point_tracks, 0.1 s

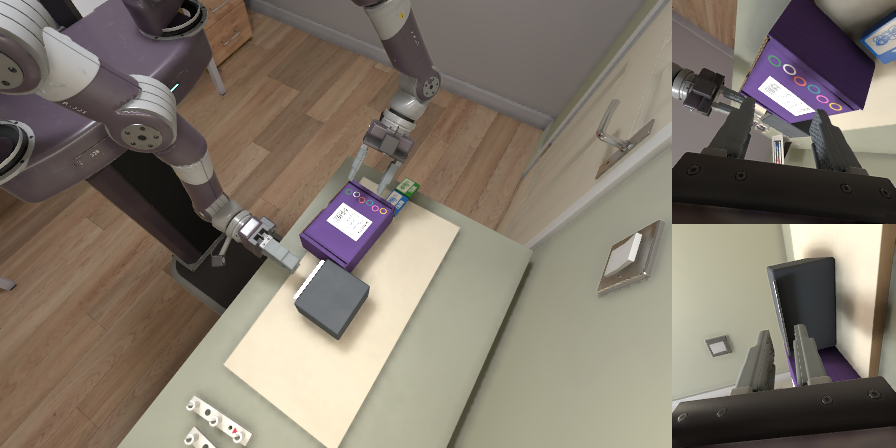R -93 85 726, 81 57 -13, -10 36 93, 24. L 68 -94 752, -42 81 40, 90 42 11, 60. Base. Camera 777, -3 -45 -89
0: (247.2, 230.5, 0.742)
1: (290.8, 260.4, 0.705)
2: (291.1, 265.7, 0.746)
10: (392.6, 129.7, 0.704)
11: (382.0, 187.8, 0.757)
12: (349.5, 172.2, 0.748)
base: (0.000, 0.000, 0.000)

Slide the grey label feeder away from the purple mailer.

0: (254.3, 237.4, 0.745)
1: (297.5, 266.2, 0.703)
2: (298.3, 272.0, 0.743)
10: (398.3, 128.9, 0.717)
11: (387.3, 187.3, 0.759)
12: (356.2, 169.8, 0.770)
